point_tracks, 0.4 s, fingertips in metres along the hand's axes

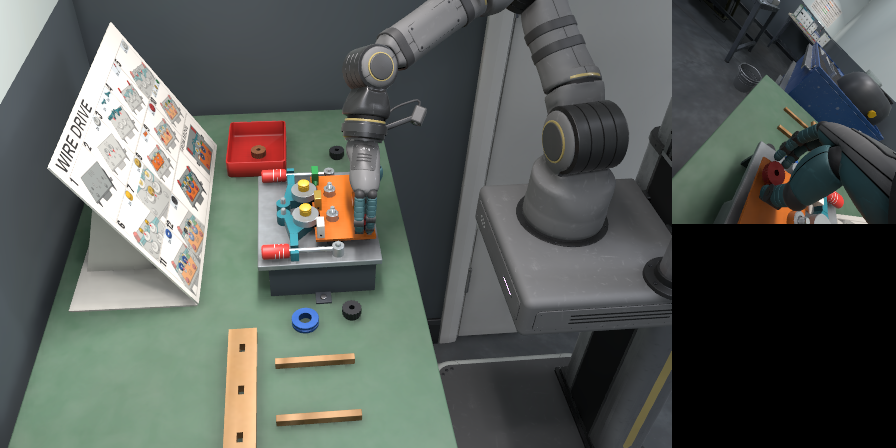R 45 -9 1007, -1 75 66, -14 65 -75, 30, tips 13 18 105, 20 61 105, 6 60 105. Base. Camera 1583, 0 -76 -66
0: (368.4, 150.2, 0.929)
1: (366.9, 206.2, 1.026)
2: (363.3, 227.8, 0.989)
3 thumb: (0.013, 0.018, 0.105)
4 index: (0.020, 0.061, 0.105)
5 middle: (0.006, 0.060, 0.105)
base: (0.000, 0.000, 0.000)

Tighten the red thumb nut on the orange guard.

0: (368.1, 152.6, 0.932)
1: (351.0, 213.3, 1.020)
2: (380.5, 224.5, 1.001)
